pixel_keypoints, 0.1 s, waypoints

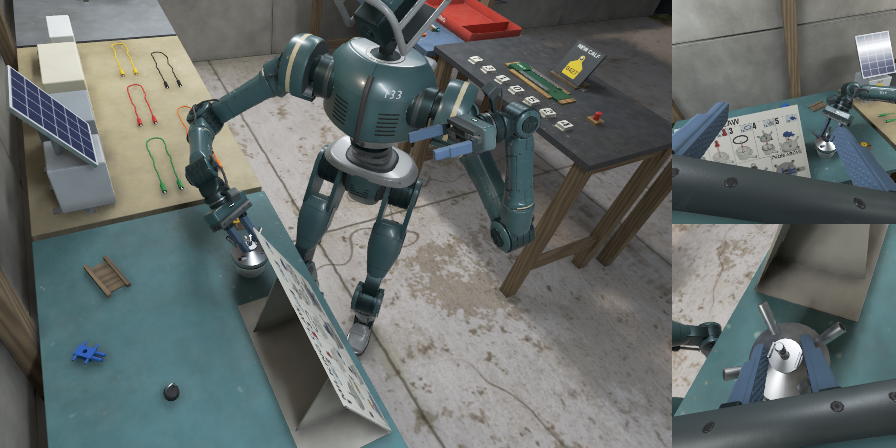R -216 47 1183, 50 82 29, -50 55 -68, 35. L 178 -156 930, -95 27 -14, -25 -43 87, 110. Base. Camera 983, 12 -71 -70

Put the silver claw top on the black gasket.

R387467501422515504405538496 L643359500 B500500500
